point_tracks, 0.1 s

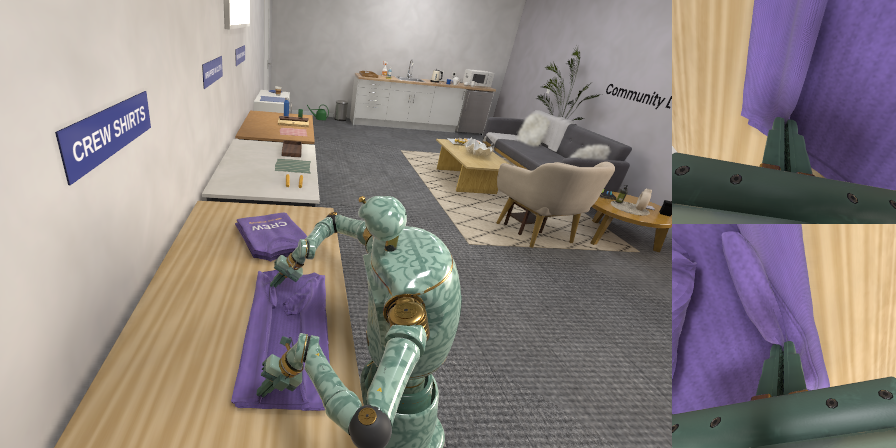R -252 245 1563, -65 70 29, -75 -56 -35, 3. L -216 490 1124, -65 69 31, 76 55 35, 2. Base. Camera 1781, 9 -88 -46
0: (291.3, 263.4, 1.528)
1: (275.3, 284.6, 1.567)
2: (270.7, 281.8, 1.559)
10: (286.3, 366.8, 1.087)
11: (264.3, 392.2, 1.128)
12: (258.0, 389.1, 1.120)
base: (0.000, 0.000, 0.000)

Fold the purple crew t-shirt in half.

0: (293.8, 263.4, 1.531)
1: (277.6, 284.5, 1.569)
2: (273.4, 281.8, 1.562)
10: (287.4, 366.8, 1.087)
11: (265.3, 392.1, 1.128)
12: (259.2, 389.1, 1.120)
